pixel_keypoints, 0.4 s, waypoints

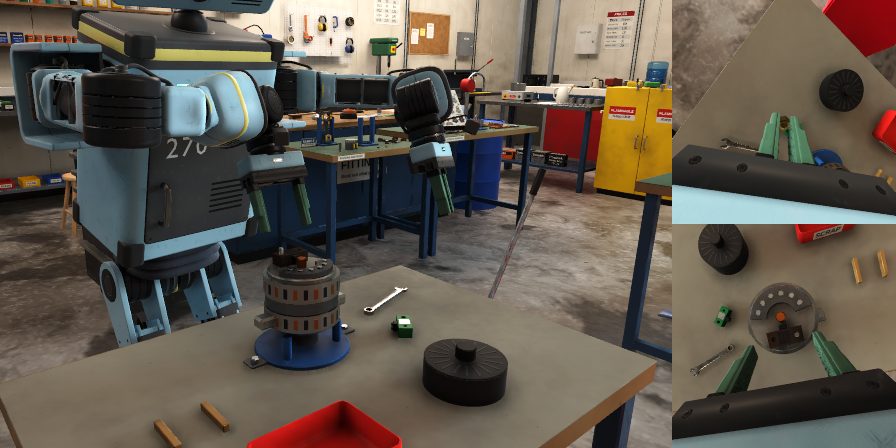R -89 -2 993, 24 97 -6, -79 16 -60, 74. L 207 -31 1070, 25 97 -1, -45 11 -88, 12. Base. Camera 485, 1 -96 -27

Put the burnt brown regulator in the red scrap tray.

R437444504475533504431549503 L592382500606474505609473495 B500500500
